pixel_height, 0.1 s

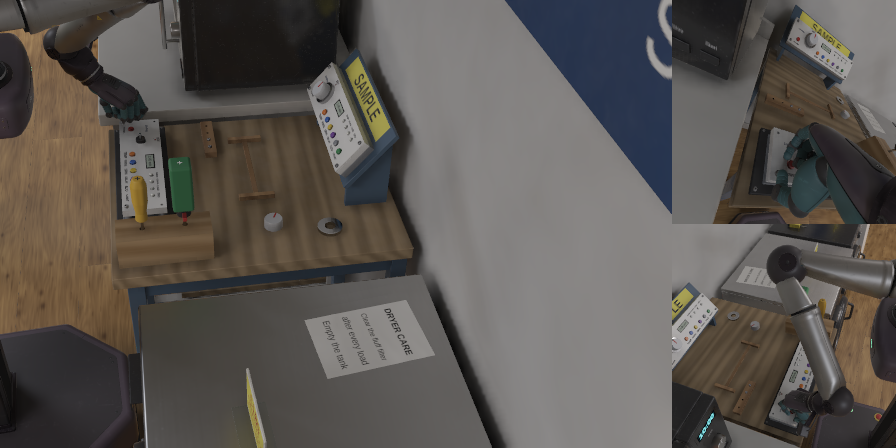R -434 1155 1694, 1 100 6, 99 0 -13, 7, tips 17 31 107, 18 63 108, 7 44 74, -9 41 66, -22 39 59. Base. Camera 1209, 3 65 76, 100 -5 0

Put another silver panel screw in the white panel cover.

R145119062498491500499t500500500i500499499m500500500r500500500l500500501 B500500500
